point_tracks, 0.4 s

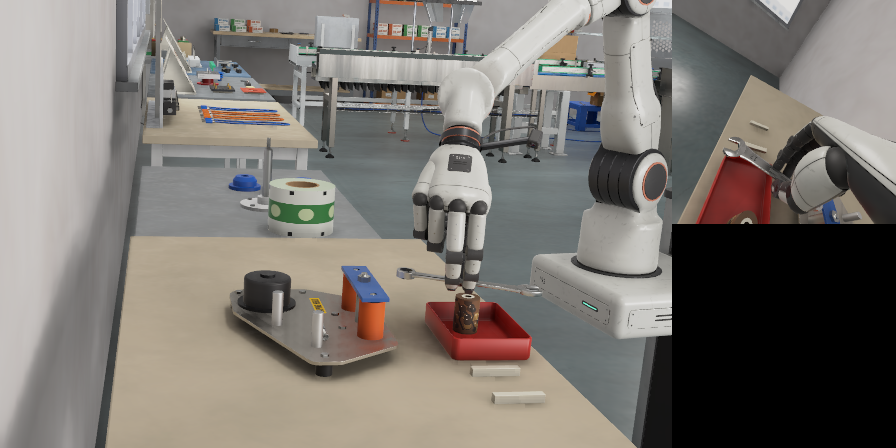R 185 77 1390, -7 98 17, -16 16 -97, 11, tips 21 49 176, 33 83 178, 9 82 178, -15 60 80, -31 60 72. Base. Camera 1347, 6 -97 -23
0: (468.2, 195.0, 1.369)
1: (460.8, 273.1, 1.405)
2: (460.1, 277.6, 1.374)
3: (0.021, 0.049, 0.176)
4: (0.033, 0.083, 0.178)
5: (0.009, 0.082, 0.178)
6: (-0.015, 0.060, 0.080)
7: (-0.031, 0.060, 0.072)
base: (0.000, 0.000, 0.000)

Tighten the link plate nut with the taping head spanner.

0: (397.1, 170.3, 1.377)
1: (391.4, 249.4, 1.407)
2: (389.7, 251.9, 1.387)
3: (0.024, 0.078, 0.165)
4: (0.031, 0.069, 0.173)
5: (0.008, 0.069, 0.172)
6: (-0.015, 0.061, 0.080)
7: (-0.030, 0.059, 0.073)
